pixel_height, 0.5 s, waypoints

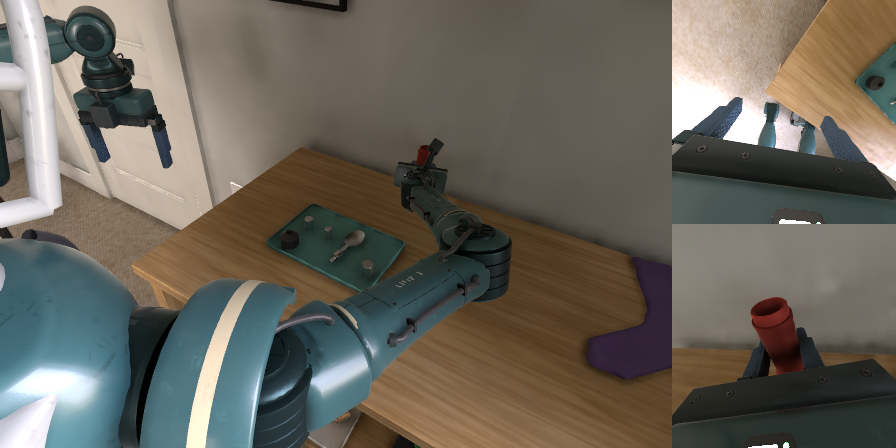R 227 503 835, 27 27 93, 96 0 -28, 35. L -355 367 623, 0 100 0, 99 0 -13, 110. Base. Camera 593, 2 64 77, 100 -2 0

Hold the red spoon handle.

R357173118500440500490 L134156226 B500500500
